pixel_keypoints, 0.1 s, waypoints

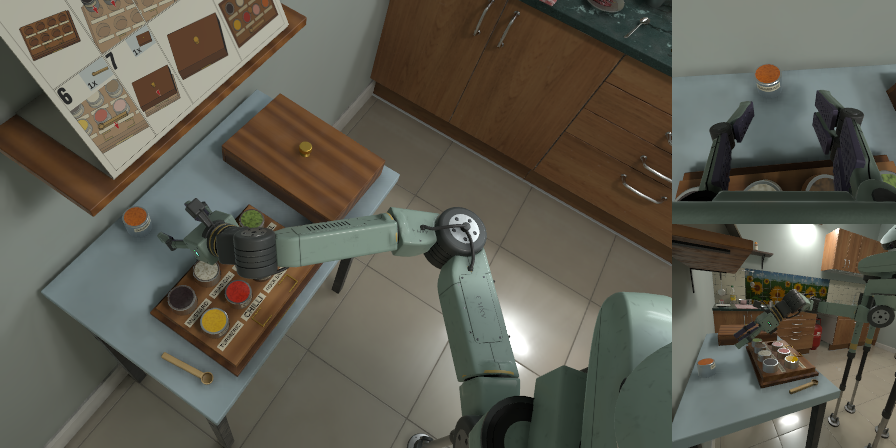R -304 2 1007, -71 -18 68, 61 -65 45, 68. Base. Camera 1775, 13 -49 -86

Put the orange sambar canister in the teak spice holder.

R352502507302510504338464507 B500500500
